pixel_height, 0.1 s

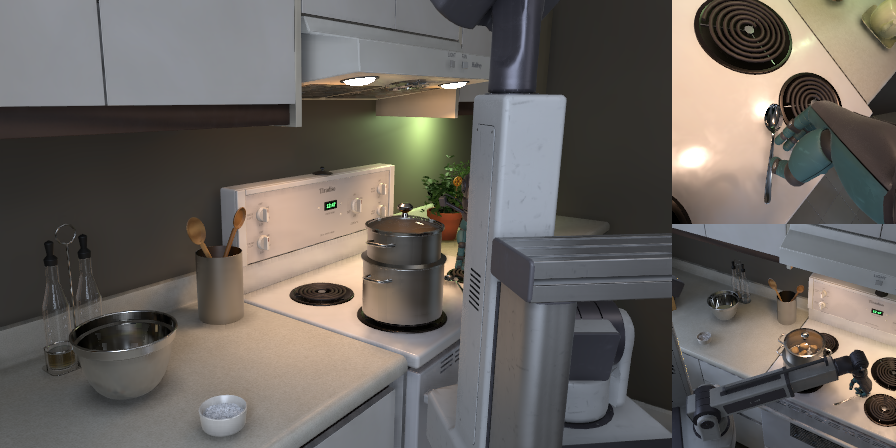R 355 462 1530, -25 89 -38, 30 45 84, 17, tips 15 31 122, 23 63 123, 6 63 123, -8 31 79, -18 32 71. Camera 538, 0 22 98, 100 0 0

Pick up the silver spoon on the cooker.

R459264074496531497500t500500500i500501500m500500500r500500499l501501500
